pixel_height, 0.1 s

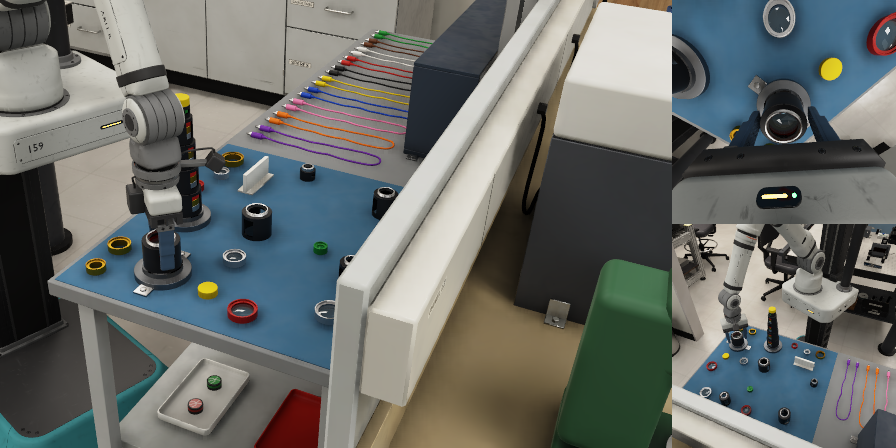R -230 684 1012, 0 100 0, 39 0 -92, 67. Base. Camera 732, 3 52 85, 100 -6 0

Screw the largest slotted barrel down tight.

R160247048500439500501 B500500500
